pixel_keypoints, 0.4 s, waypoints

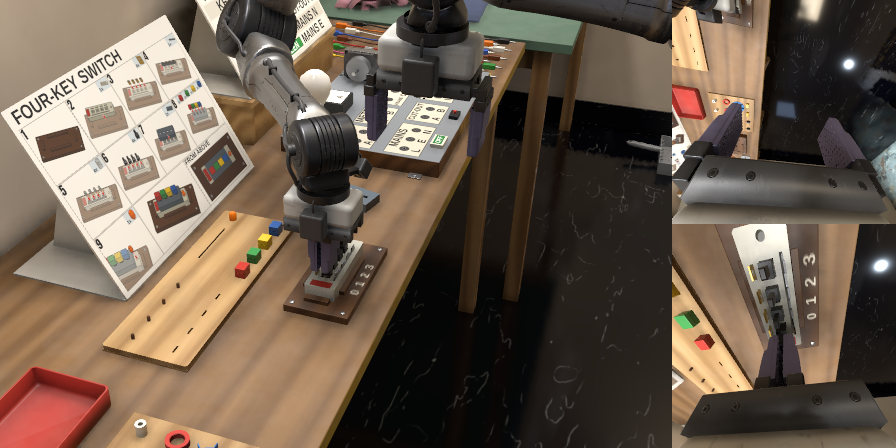R -16 46 1174, 0 85 53, 94 18 -29, 4. L 93 -96 886, 0 85 53, 94 18 -29, 94. Base. Camera 1528, 0 -85 -53

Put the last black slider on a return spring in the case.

R485442504480554503493558504 L595191500 B500500500
